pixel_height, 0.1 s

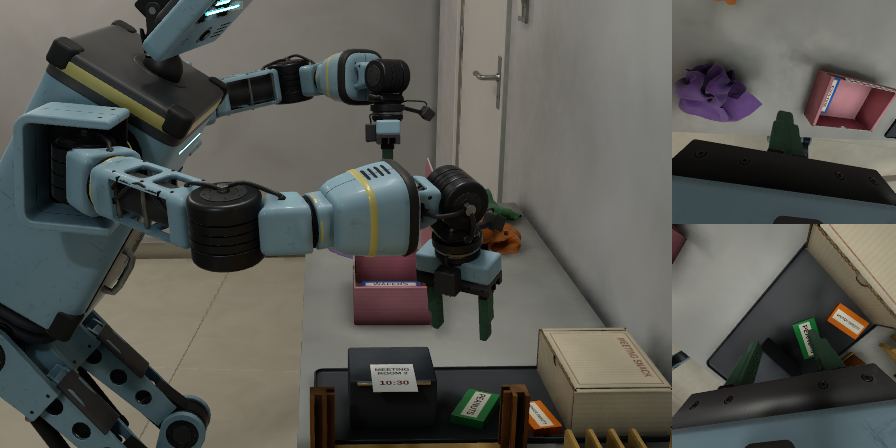R 179 541 1234, 10 98 19, 84 2 -54, 65. L 104 479 1830, 1 98 -18, -2 -18 -98, 0. Base. Camera 662, 0 30 95, 100 0 0

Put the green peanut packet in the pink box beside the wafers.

R473342109499489499500 L387178183500500500501
